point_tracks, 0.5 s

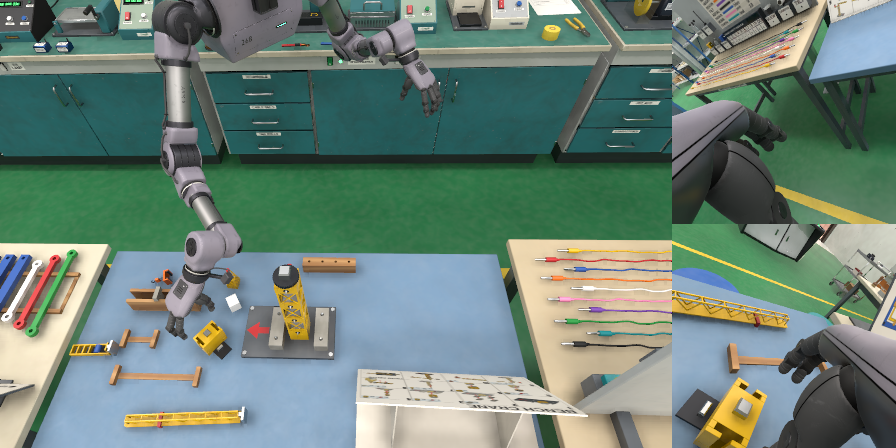R -362 250 1064, 4 65 75, -64 59 -49, 79, tips 15 -1 124, 25 94 125, 5 93 125, -11 40 66, -27 38 59. L 263 -393 1355, 4 62 78, -67 -56 48, 96, tips 15 12 123, 26 -105 124, 5 -106 125, -16 -106 122, -40 -102 103. Base. Camera 1802, -4 -62 -79
0: (180.7, 295.4, 0.974)
1: (210.5, 306.3, 1.089)
2: (179.7, 333.4, 1.040)
3: (0.015, -0.001, 0.124)
4: (0.025, 0.094, 0.125)
5: (0.005, 0.093, 0.125)
6: (-0.011, 0.040, 0.066)
7: (-0.027, 0.038, 0.059)
10: (419.1, 70.7, 1.261)
11: (401.4, 96.5, 1.382)
12: (428.4, 111.5, 1.327)
13: (0.015, 0.012, 0.123)
14: (0.026, -0.105, 0.124)
15: (0.005, -0.106, 0.125)
16: (-0.016, -0.106, 0.122)
17: (-0.040, -0.102, 0.103)
base: (0.000, 0.000, 0.000)

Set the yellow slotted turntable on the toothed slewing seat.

0: (180.2, 299.6, 0.972)
1: (210.4, 307.7, 1.089)
2: (180.4, 335.8, 1.043)
3: (0.015, 0.000, 0.125)
5: (0.005, 0.094, 0.125)
6: (-0.012, 0.040, 0.065)
10: (419.1, 70.7, 1.261)
11: (401.4, 96.5, 1.383)
12: (428.4, 111.4, 1.327)
